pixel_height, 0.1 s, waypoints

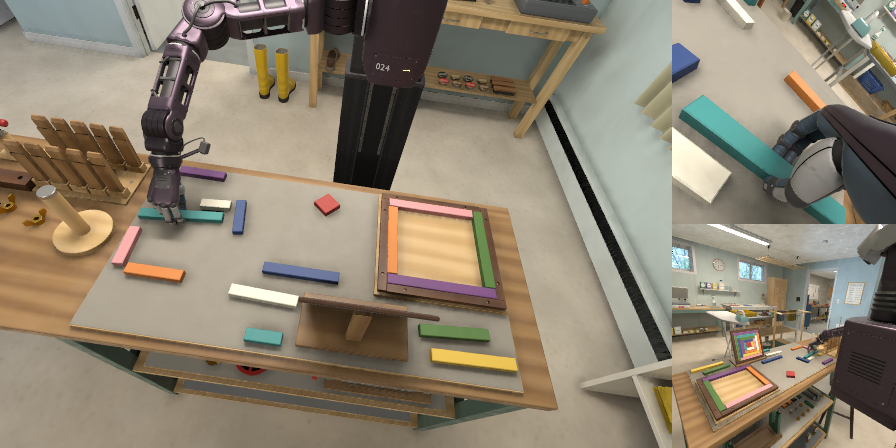R -312 636 469, 0 100 1, -1 1 -100, 19, tips 13 24 104, 20 55 105, 5 56 105, -9 34 53, -18 33 48. Base. Camera 665, 7 81 59, 100 -9 0

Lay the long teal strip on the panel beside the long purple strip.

R179210040500500500485t502518495i499490497m500493497r500500499l501500500 B500500500
